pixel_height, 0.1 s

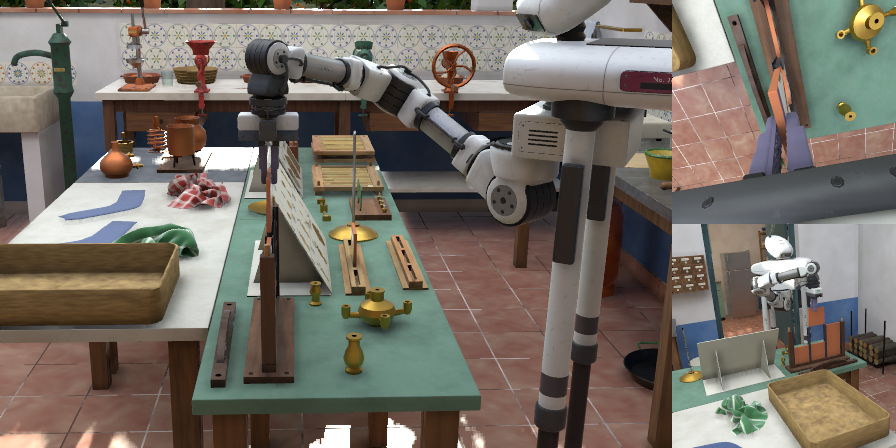R -124 360 1557, 0 100 0, 100 0 5, 7. Base. Camera 690, 0 28 96, 100 -1 0

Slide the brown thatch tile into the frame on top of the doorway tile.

R268179324499500500493 B500500500
